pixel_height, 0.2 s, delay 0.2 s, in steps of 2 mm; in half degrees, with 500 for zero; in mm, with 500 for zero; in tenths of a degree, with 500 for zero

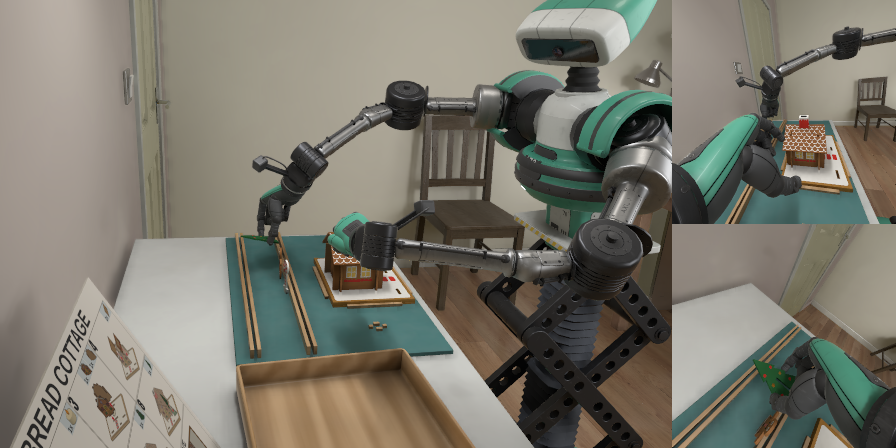R -139 477 1308, -17 97 -16, -48 6 88, 24, tips 15 19 124, 15 71 125, 6 45 63, -10 43 56, -22 41 51. L 77 405 1059, 24 71 66, 58 44 -69, 39, tips 15 -10 125, 15 -85 126, 6 -43 74, -10 -40 66, -21 -39 60. Base. Camera 1387, 1 32 95, 100 -5 0

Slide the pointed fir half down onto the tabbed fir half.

R267222474488468490485t500515497i502486497m500500501r500500500l500500500 L372234503511517531486t500494500i500509500m500499500r499500500l501500500 B500500500
